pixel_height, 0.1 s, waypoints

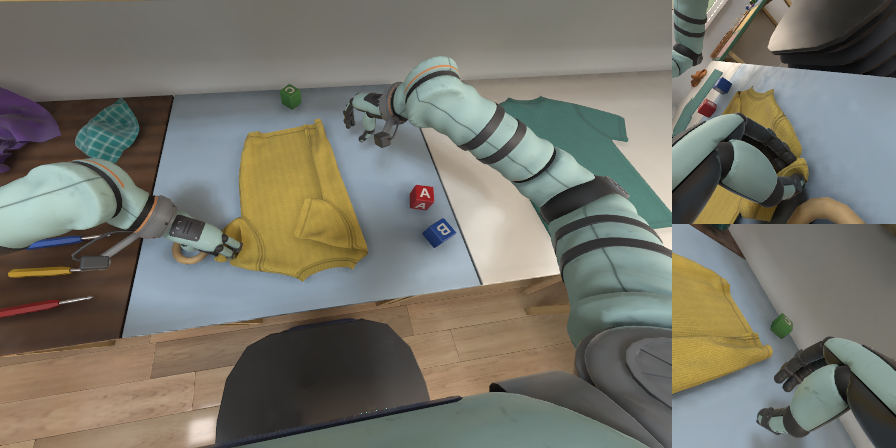R 62 372 399, -12 98 14, -61 -18 77, 30, tips 13 18 105, 17 60 105, 3 61 105. L -201 426 126, 0 100 0, -100 0 10, 11, tips 13 -29 103, 18 -52 104, 4 -54 105. Base. Head -9 49. Camera 439, 4 91 41, 100 -4 0

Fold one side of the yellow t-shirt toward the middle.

R355130066500501500499t500500500m500500500 L221252011500500500503t499503502i500499501m500500500 B499500500 E500498
